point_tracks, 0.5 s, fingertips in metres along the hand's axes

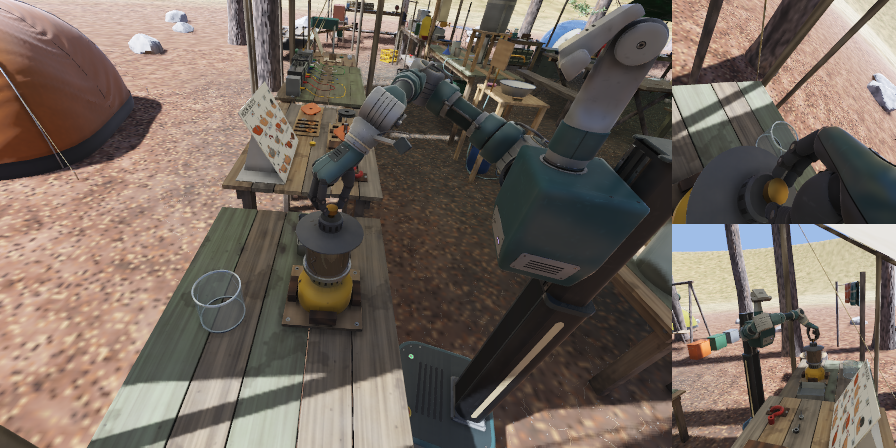R -11 -39 664, -9 77 63, -87 25 -43, 23, tips 14 25 124, 23 63 125, 5 63 126, -10 43 55, -22 42 51. Camera 1441, 8 -78 -62
0: (335.1, 155.8, 0.589)
1: (338.6, 203.2, 0.673)
2: (321.6, 207.5, 0.655)
3 thumb: (0.014, 0.025, 0.124)
4 index: (0.023, 0.063, 0.125)
5 middle: (0.005, 0.063, 0.126)
6 ring: (-0.010, 0.043, 0.055)
7 little: (-0.022, 0.042, 0.051)

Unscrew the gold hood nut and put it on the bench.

0: (334.6, 155.7, 0.590)
1: (343.1, 208.0, 0.661)
2: (317.9, 202.7, 0.669)
3 thumb: (0.015, 0.020, 0.124)
4 index: (0.023, 0.072, 0.126)
5 middle: (0.005, 0.072, 0.125)
6 ring: (-0.010, 0.041, 0.061)
7 little: (-0.021, 0.040, 0.056)
